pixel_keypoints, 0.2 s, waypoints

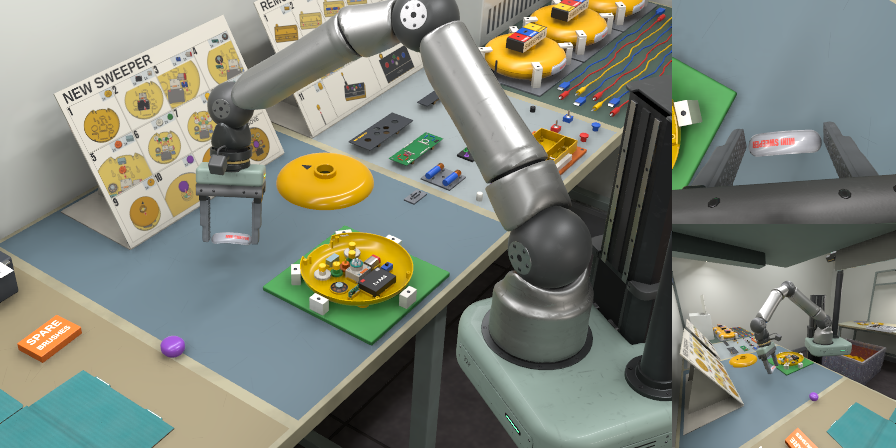R -178 19 1770, -3 96 29, -100 -5 5, 73. Base. Camera 1112, 0 -82 -58

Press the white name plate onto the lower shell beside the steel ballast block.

R402414495425519498376509504 B500500500
